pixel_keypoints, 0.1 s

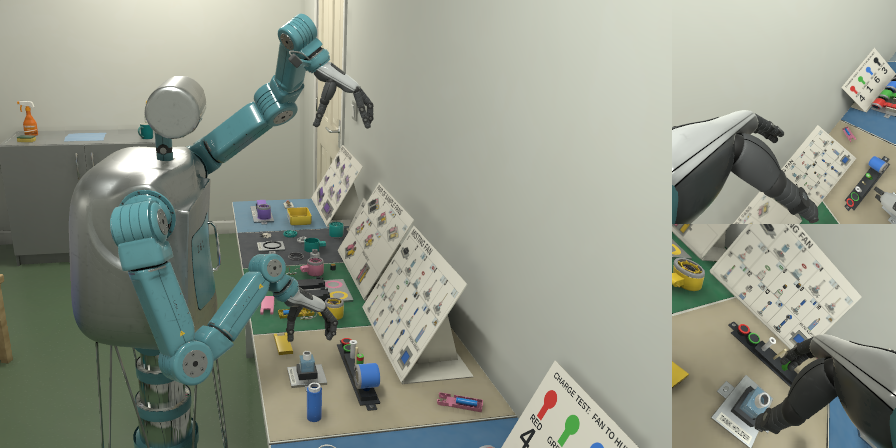R -66 276 1619, -2 94 33, 98 -5 20, 79, tips 15 0 125, 24 94 125, 6 95 125. L 15 -235 1509, -2 94 33, -100 -2 -1, 96, tips 15 12 123, 21 -106 124, 4 -106 125. Base. Camera 920, 2 -94 -34

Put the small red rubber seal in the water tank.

R482590518466657519497653516t500511500i500488500m500488500 L506269500
